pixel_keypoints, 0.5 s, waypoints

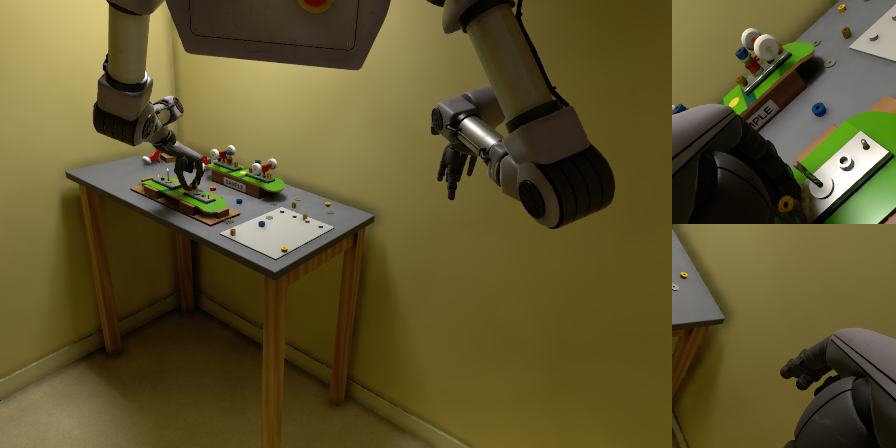R 256 -88 1041, -8 90 43, 9 -42 90, 96, tips 15 -12 123, 26 105 124, 5 106 125, -16 106 122, -40 102 103. L -428 -114 1334, -9 91 42, -69 25 -68, 10, tips 16 -34 124, 21 -58 126, 5 -60 125, -12 -42 57, -28 -40 51. Base. Camera 1348, 8 -90 -43

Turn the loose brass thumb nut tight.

R621364500614455500607429500 L352380500355443496354436505t500500500i500498499m500499499r500499499l500501501 B500500500
